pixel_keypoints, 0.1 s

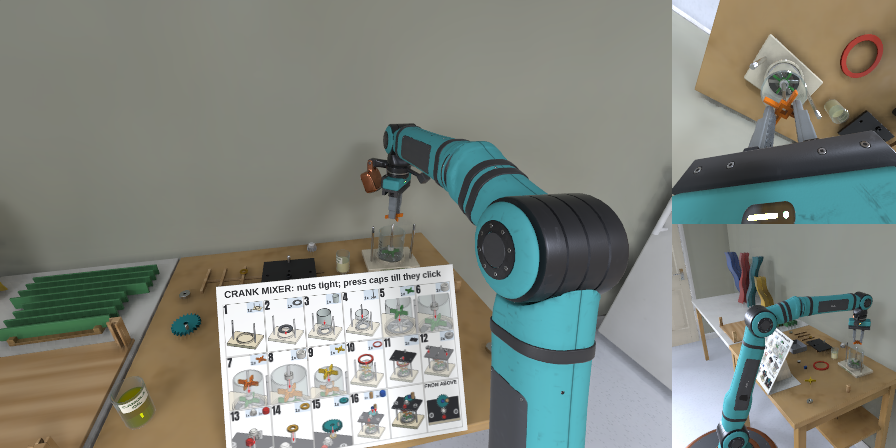R 181 -35 938, 1 89 46, -53 40 -75, 26. Base. Camera 1393, -1 -88 -47

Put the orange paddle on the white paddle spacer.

R560430504559482500554489508 B500500500
